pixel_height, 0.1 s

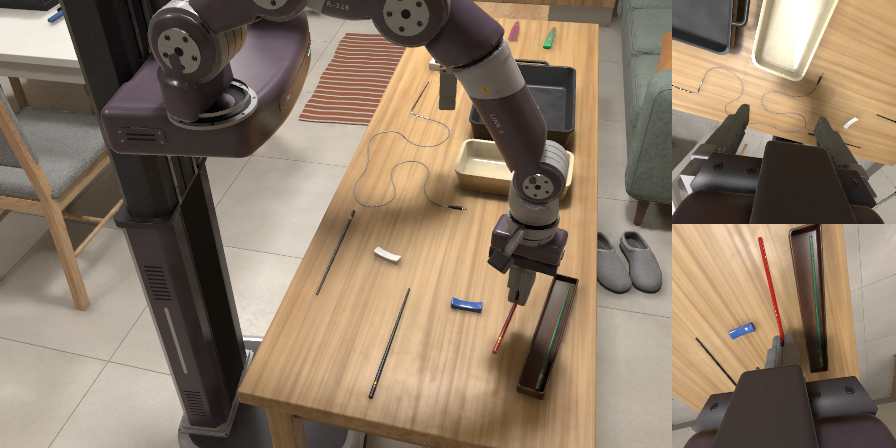R 232 734 718, -1 100 2, 88 1 -47, 4. L 171 604 1118, 0 100 0, -15 0 -99, 94. Base. Camera 808, -4 63 77, 100 6 0

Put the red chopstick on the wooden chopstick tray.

R545304061500497499496 L447088204 B500500500
